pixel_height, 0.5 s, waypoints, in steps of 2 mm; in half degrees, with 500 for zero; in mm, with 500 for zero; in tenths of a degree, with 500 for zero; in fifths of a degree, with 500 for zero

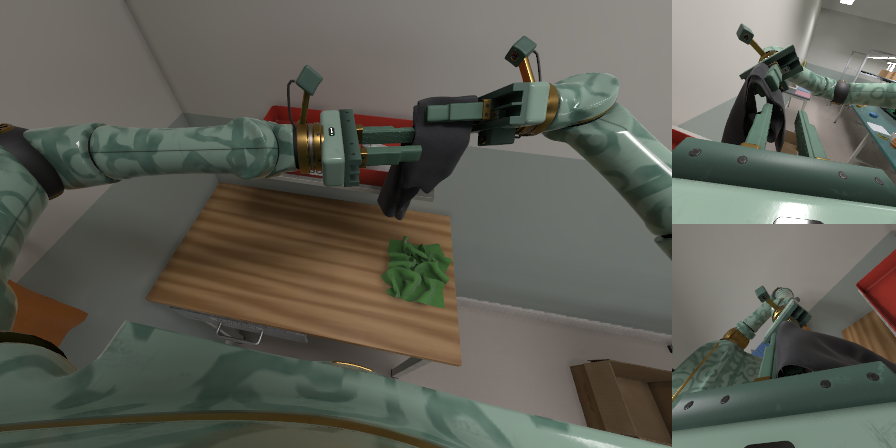R 133 201 330, -100 0 -7, -5 65 76, 5. L 101 226 299, 100 0 6, 6 -1 -100, 30. Base. Head 11 54. Camera 1554, 0 81 58, 100 0 0

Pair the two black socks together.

R428103683500500500501 L407143664500500500500 B500500500
